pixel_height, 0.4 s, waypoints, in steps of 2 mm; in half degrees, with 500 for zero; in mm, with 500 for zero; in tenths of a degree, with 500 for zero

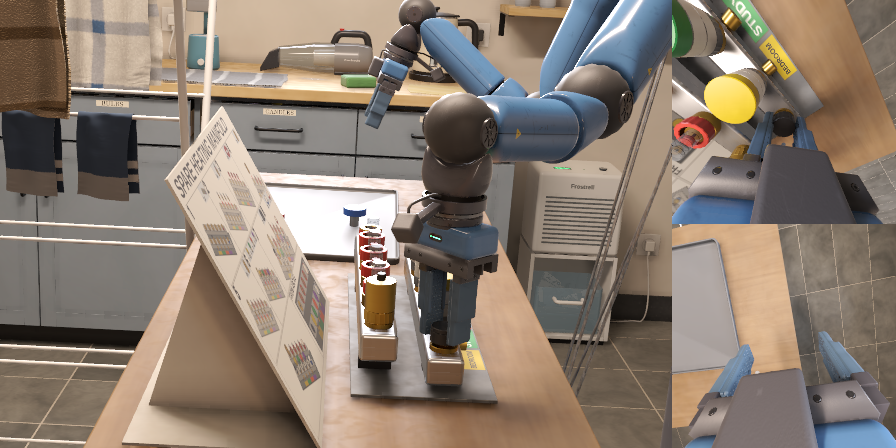R 93 345 2091, -34 94 1, 2 0 100, 94. L 141 407 1069, 1 100 0, 65 0 -76, 31. Base. Camera 1338, 1 27 96, 100 -5 0

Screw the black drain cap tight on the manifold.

R372116496 L444326465501570500469 B500500500
